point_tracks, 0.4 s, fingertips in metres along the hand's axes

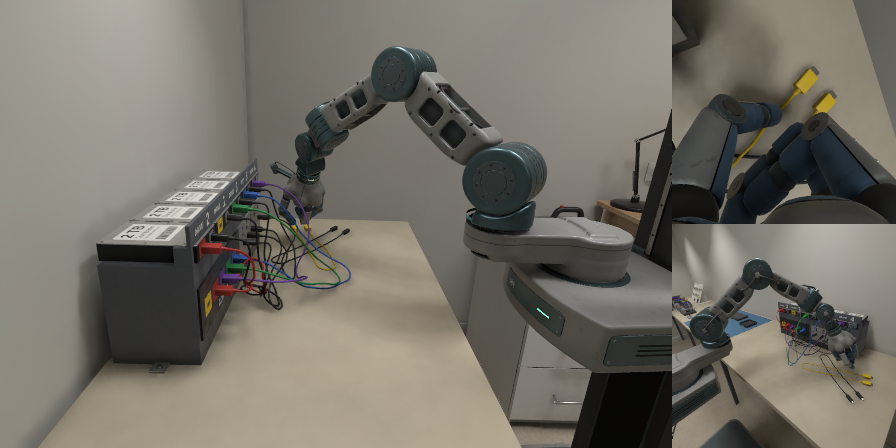R -105 -13 1177, -21 66 72, 93 -9 35, 12, tips 0 -16 158, -23 0 95, 0 15 158, 16 0 125. Base. Camera 434, 3 -94 -33
0: (304.2, 187.4, 1.091)
1: (292.1, 218.9, 1.172)
2: (303.1, 217.9, 1.183)
3 thumb: (0.000, -0.016, 0.158)
4 index: (-0.023, 0.000, 0.095)
5 middle: (0.000, 0.015, 0.158)
6 ring: (0.016, 0.000, 0.125)
base: (0.000, 0.000, 0.000)

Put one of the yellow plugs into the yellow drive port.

0: (301.0, 193.3, 1.125)
1: (290.1, 223.2, 1.207)
2: (300.9, 222.5, 1.217)
4 index: (-0.024, 0.000, 0.098)
5 middle: (0.000, 0.015, 0.157)
6 ring: (0.020, 0.000, 0.120)
